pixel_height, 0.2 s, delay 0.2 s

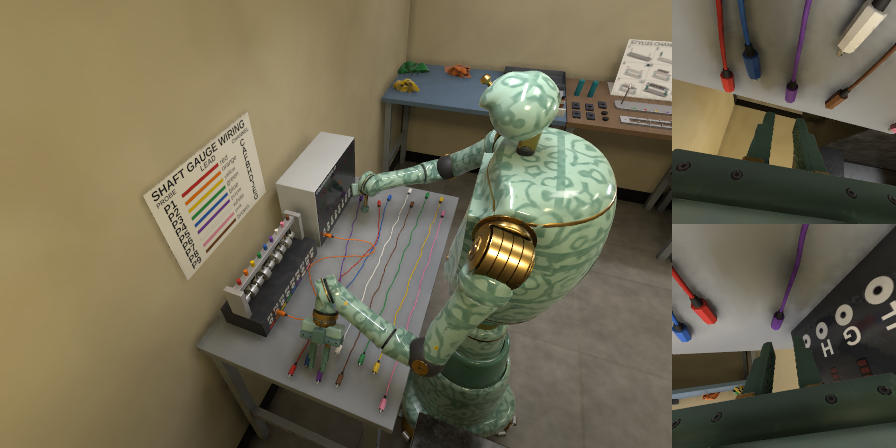R 57 956 1205, -13 71 69, -99 -2 -17, 23. L -99 957 463, -19 77 -61, 95 -1 -31, 23. Base. Camera 1014, -3 68 73, 100 5 0

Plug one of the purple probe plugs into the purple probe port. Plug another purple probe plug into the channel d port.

R361192048500508500500 L318367049500488500500 B500500500
